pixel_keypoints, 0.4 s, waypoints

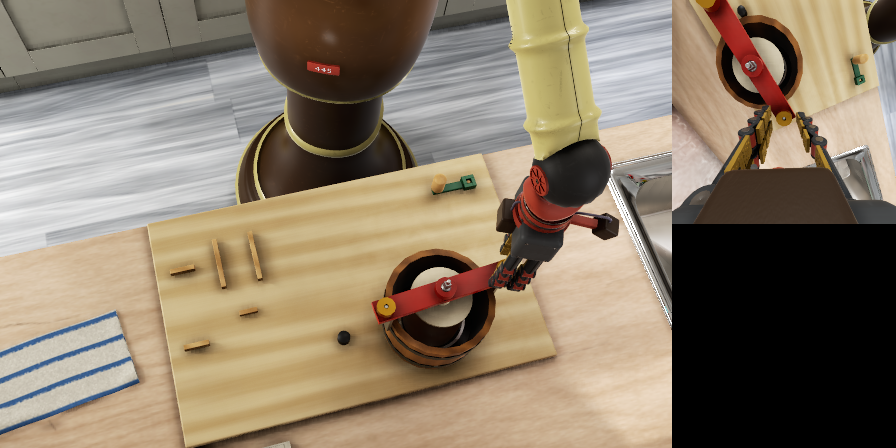R 244 56 1096, -4 41 91, 16 -90 41, 40. Base. Camera 2141, 4 -41 -91

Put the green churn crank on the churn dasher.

R681437502660524502659466502 B500500500
